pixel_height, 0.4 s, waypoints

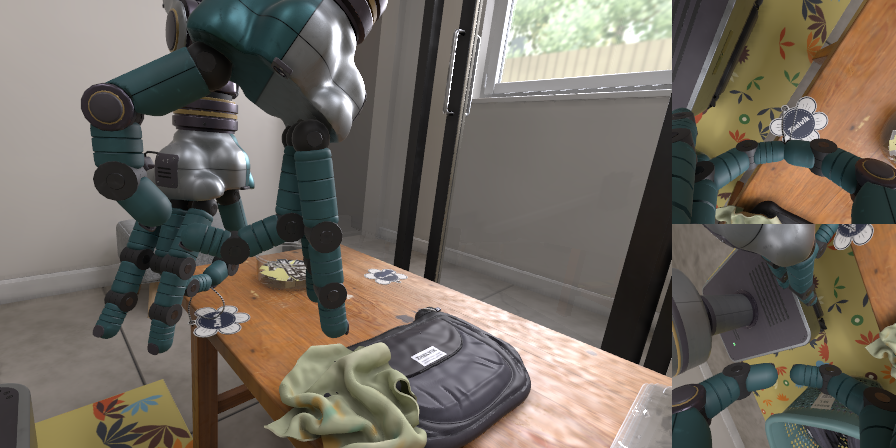R -140 90 295, -52 84 -14, 82 54 21, 14, tips 0 -23 208, 37 164 207, 0 20 210, -37 164 207. L -180 230 496, -1 100 1, 33 -1 94, 0, tips 0 13 206, 37 -133 230, 0 -9 209, -37 -125 232. Camera 299, 2 23 97, 100 -8 0

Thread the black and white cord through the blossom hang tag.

R168234209500500500501t500500499i500500500m500501500r500499501 L206288067500499500501t500489494i500492494m500517490r500499500
